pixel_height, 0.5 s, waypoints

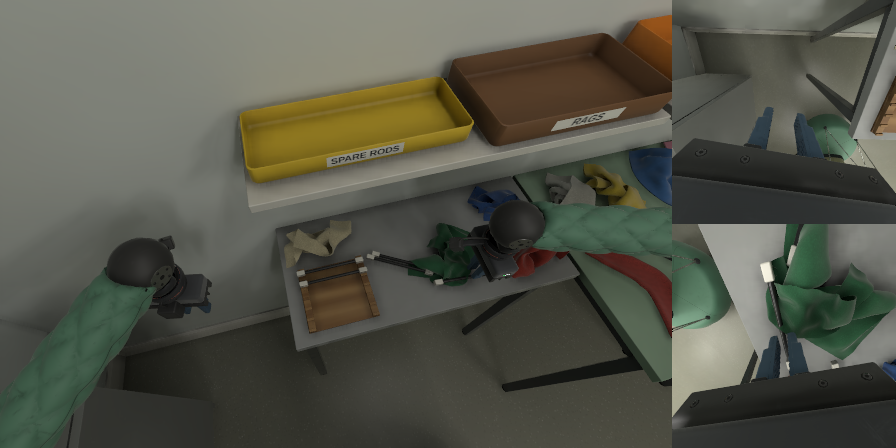R 311 701 298, 0 100 0, -21 0 98, 12. L -308 645 198, 0 100 0, 100 0 4, 31. Base. Camera 748, -2 85 52, 100 3 0

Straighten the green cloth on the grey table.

R470272036500502500500 L196306103 B500500500
